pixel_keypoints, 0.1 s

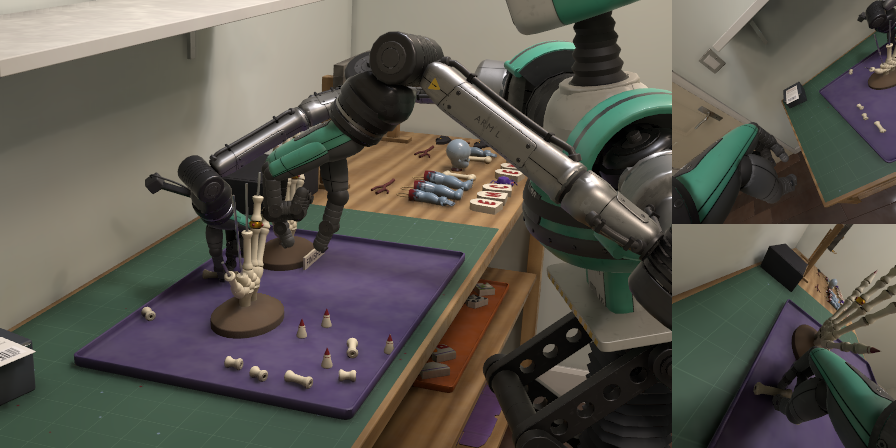R -190 83 1748, -3 95 31, 41 -27 87, 1, tips 15 34 124, 16 57 125, 6 45 67, -10 40 59, -21 40 53. L -34 13 1055, -3 95 32, 96 11 -26, 10, tips 15 -29 125, 15 -65 126, 6 -43 74, -10 -41 66, -22 -39 60. Base. Camera 644, 3 -95 -31

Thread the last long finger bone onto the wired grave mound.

R389462497387562499393558496t501508498i501493498m500500497r500501499l500500499 L469351500483520500452515501t500500500i500500500m500500499r500501500l501500500 B500500500
